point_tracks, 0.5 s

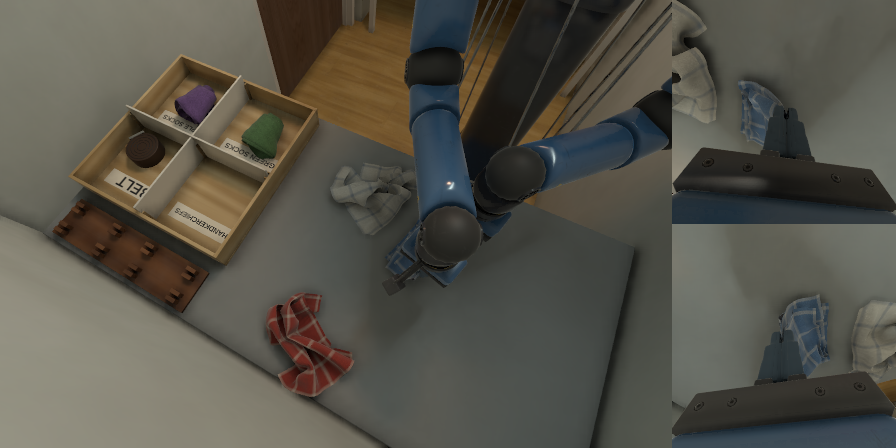R 169 85 652, 9 32 94, -73 -63 28, 3. L 243 15 678, -4 38 92, 73 64 -24, 4. Base. Camera 731, -4 -37 -93
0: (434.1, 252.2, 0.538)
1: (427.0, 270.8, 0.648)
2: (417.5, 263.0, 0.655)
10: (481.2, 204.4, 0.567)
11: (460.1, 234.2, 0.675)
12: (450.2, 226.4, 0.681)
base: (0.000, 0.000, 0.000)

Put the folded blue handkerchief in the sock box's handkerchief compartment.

0: (429.2, 246.7, 0.511)
1: (422.8, 268.4, 0.620)
2: (415.0, 260.4, 0.627)
10: (485.0, 200.9, 0.537)
11: (462.5, 233.6, 0.643)
12: (454.7, 226.2, 0.649)
